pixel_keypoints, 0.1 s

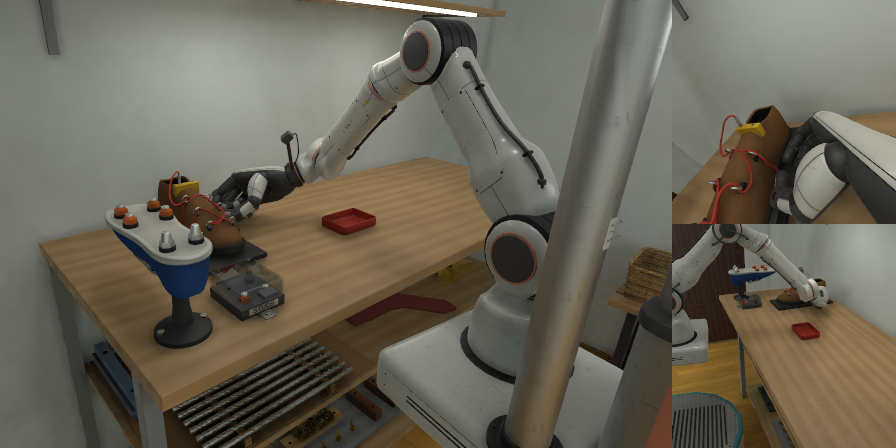R -277 -18 1079, -59 73 -36, -71 -26 65, 6, tips 24 47 155, 25 87 156, 9 62 106, -14 57 94, -31 55 85. Base. Camera 445, 4 -93 -37

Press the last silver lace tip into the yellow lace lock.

R416437500385491503381488498t500500500i499500500m500500500r500500500l500500500
